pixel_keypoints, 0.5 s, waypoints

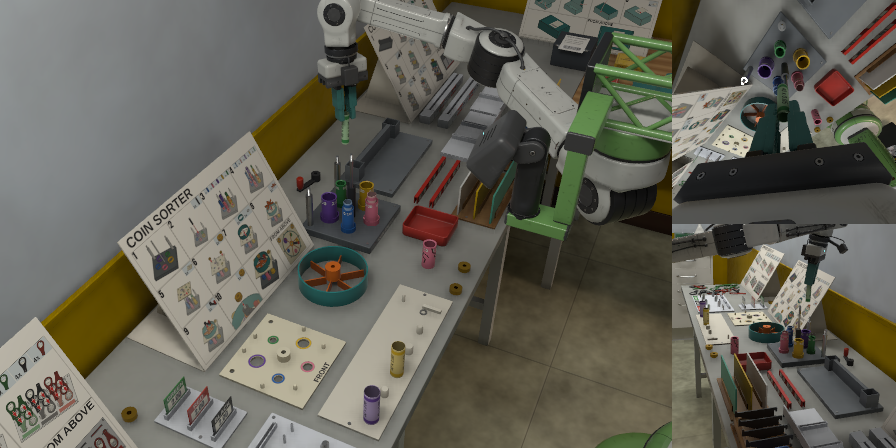R 20 -241 1619, 7 86 51, 91 -26 32, 16. Base. Camera 1098, -1 -78 -62

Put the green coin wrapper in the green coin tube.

R501317555498392555510388553 B500500500
